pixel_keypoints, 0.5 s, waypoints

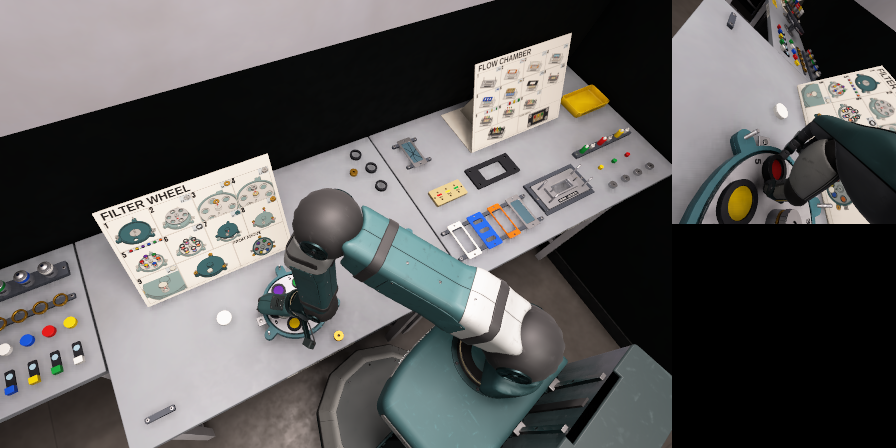R -158 227 1067, -5 30 95, -98 -20 1, 21, tips 15 22 124, 15 72 125, 6 44 66. Base. Camera 1943, 9 -47 -88

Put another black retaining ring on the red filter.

R435620504449630503430625503t500493500i500506500m500500504 B500500500
